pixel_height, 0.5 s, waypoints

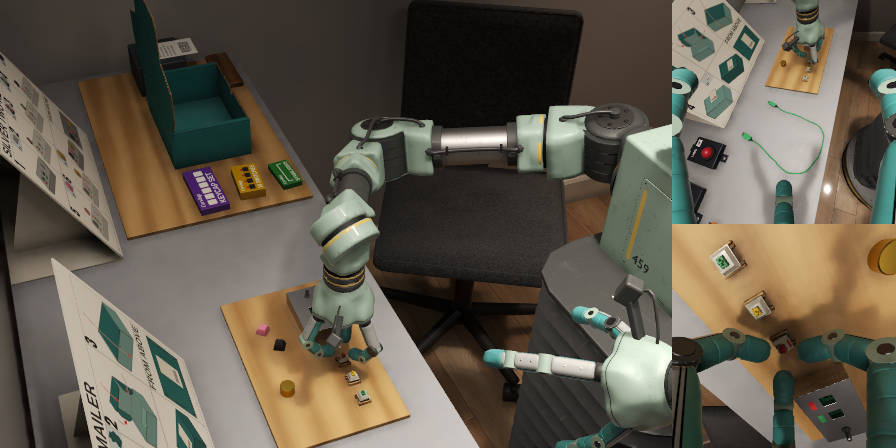R 15 1005 930, 0 100 0, -78 0 62, 25, tips 0 -21 133, 18 10 133, -18 10 133. L 226 696 612, -60 56 57, 55 -24 80, 142, tips 0 82 147, 71 -41 147, -71 -41 147. Base. Camera 1040, 0 63 78, 100 0 0

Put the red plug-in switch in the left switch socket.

R342358016500500500499t500500500i500500499m500500500 L549373343500500500500 B500500500
